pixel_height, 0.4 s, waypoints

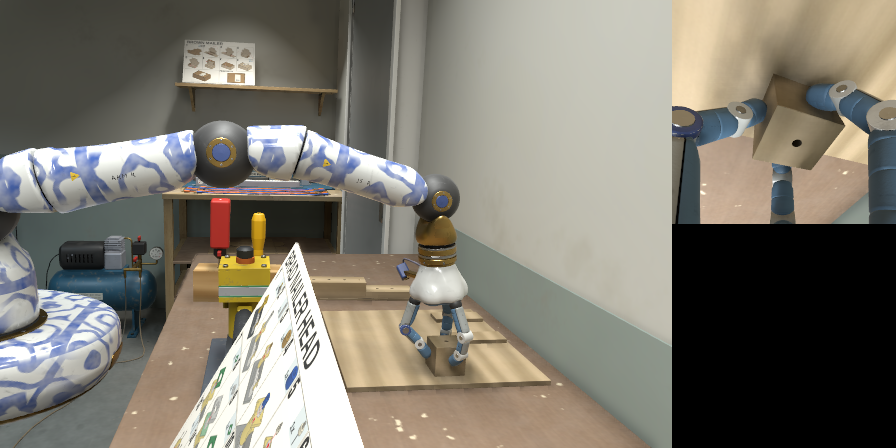R 183 358 840, 11 99 2, 99 -11 2, 42, tips 0 -23 143, 31 9 145, -29 15 145. Base. Camera 400, 1 18 98, 100 -3 0

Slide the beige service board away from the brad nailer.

R439348044500501500505t500497500i503502500m499501500 B500500500
